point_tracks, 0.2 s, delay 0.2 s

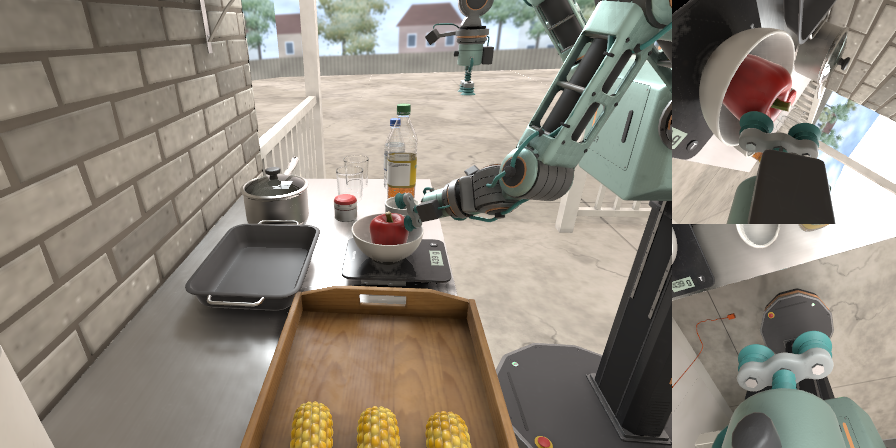R 303 -305 930, 4 90 44, 13 -44 89, 40. L 136 -23 791, -67 17 72, -38 -91 -13, 40. Camera 467, -4 -90 -44
0: (470.9, 34.8, 0.878)
1: (467.5, 93.8, 0.904)
2: (463.3, 89.9, 0.957)
10: (457.7, 198.1, 0.705)
11: (398.1, 197.3, 0.787)
12: (409.0, 225.2, 0.795)

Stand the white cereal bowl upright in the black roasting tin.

0: (471.2, 34.7, 0.877)
1: (467.7, 93.7, 0.903)
2: (463.5, 89.8, 0.956)
10: (476.7, 213.7, 0.692)
11: (413.6, 197.9, 0.765)
12: (418.8, 227.1, 0.782)
